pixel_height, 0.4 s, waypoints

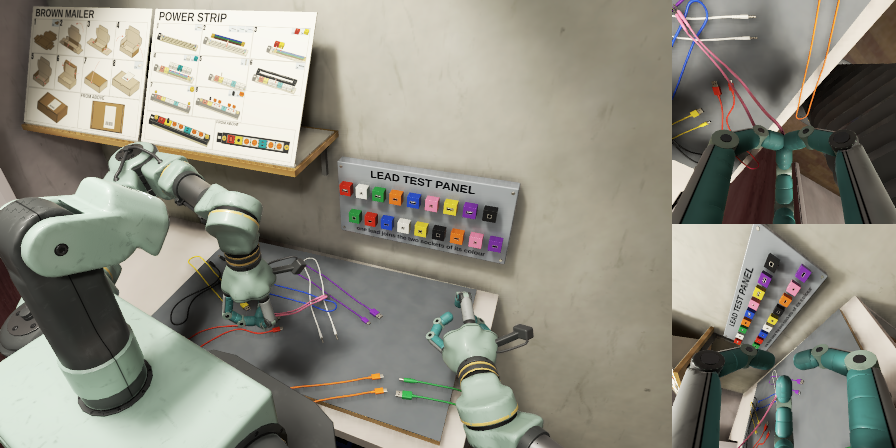R 191 614 608, 4 12 99, 0 99 -12, 24, tips 0 -20 132, 17 10 132, -17 10 132. L -182 626 607, 0 100 1, 69 0 -72, 0, tips 0 7 133, 7 -4 133, -7 -4 133. Base. Camera 799, -3 56 83, 100 6 0

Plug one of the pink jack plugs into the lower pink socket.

R457308185500500500501t500500499i500500500m500500500 L249309233500484501500t500492494i489506492m511506492 B500500500
